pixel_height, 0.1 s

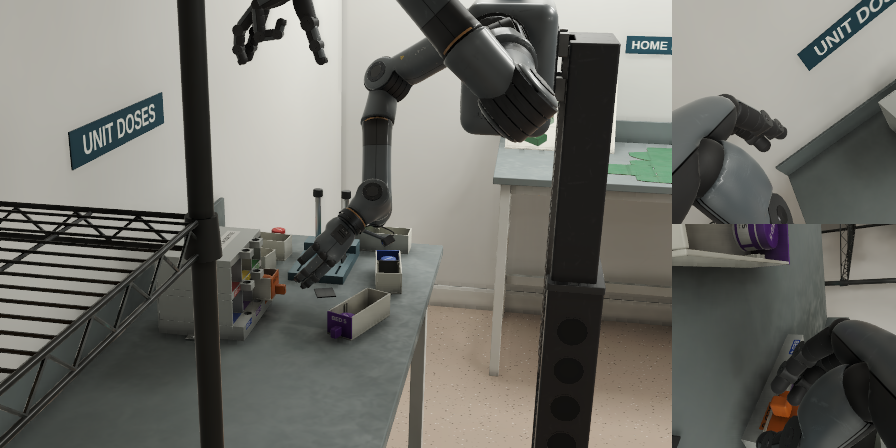R -61 704 1773, -67 72 17, -24 0 -97, 33, tips 16 20 124, 26 70 125, 6 70 125, -13 40 66. L -81 182 1368, 0 100 0, 98 0 -21, 96, tips 17 13 122, 29 -106 123, 6 -107 125, -13 -40 67. Base. Camera 771, 0 31 95, 100 0 0

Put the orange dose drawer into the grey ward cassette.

R297279067500500500491t501504499i500496499m500496499r500500500 L281054589t500500500r500500500 B500500500
